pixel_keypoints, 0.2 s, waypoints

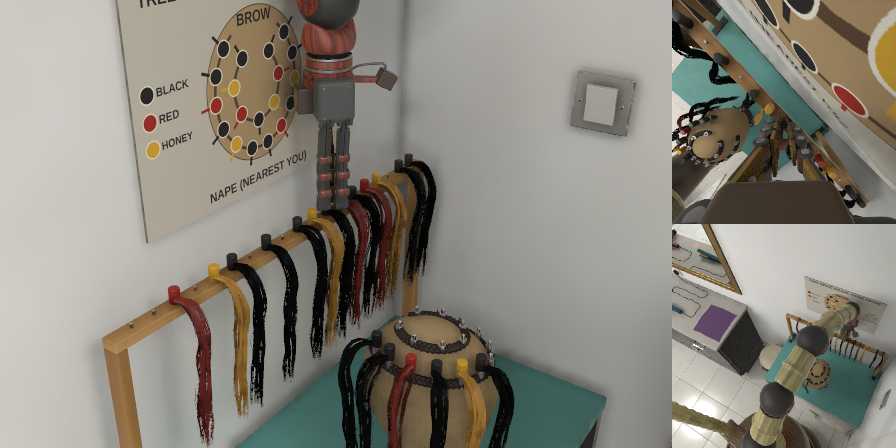R -8 -44 1113, 1 89 45, -23 -43 87, 12. Base. Camera 1543, 0 -89 -45

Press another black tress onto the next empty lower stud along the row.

R493335500495457505492448495
